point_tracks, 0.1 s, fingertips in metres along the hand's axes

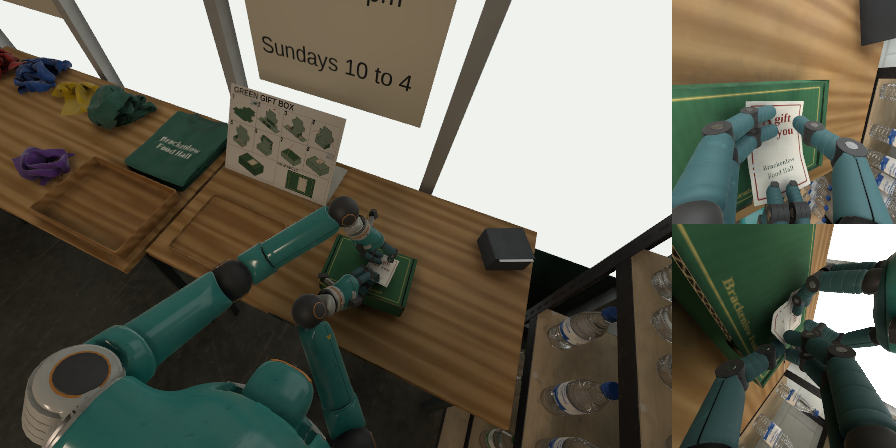R 93 149 861, 65 -15 75, 22 -90 -37, 0, tips 0 -6 145, 12 7 145, -12 7 147. L 134 96 910, 50 53 69, 79 5 -61, 17, tips 0 18 146, 12 -17 147, -12 -14 145. Base. Camera 904, 2 -56 -83
0: (341.8, 293.1, 0.771)
1: (369.2, 282.1, 0.865)
2: (371.2, 275.8, 0.857)
3 thumb: (0.000, -0.006, 0.145)
4 index: (0.012, 0.007, 0.145)
5 middle: (-0.012, 0.007, 0.147)
10: (364.2, 235.5, 0.828)
11: (388.6, 257.8, 0.899)
12: (377.1, 256.4, 0.921)
13 thumb: (0.000, 0.018, 0.146)
14 index: (0.012, -0.017, 0.147)
15 middle: (-0.012, -0.014, 0.145)
base: (0.000, 0.000, 0.000)

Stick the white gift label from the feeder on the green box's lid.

0: (341.9, 292.9, 0.771)
1: (369.3, 282.0, 0.865)
2: (371.3, 275.5, 0.857)
3 thumb: (0.000, 0.001, 0.142)
4 index: (0.012, 0.002, 0.143)
5 middle: (-0.012, 0.000, 0.144)
10: (364.3, 237.1, 0.833)
11: (389.3, 259.2, 0.903)
12: (376.5, 257.6, 0.928)
13 thumb: (0.000, 0.018, 0.145)
14 index: (0.012, -0.018, 0.146)
15 middle: (-0.012, -0.022, 0.148)
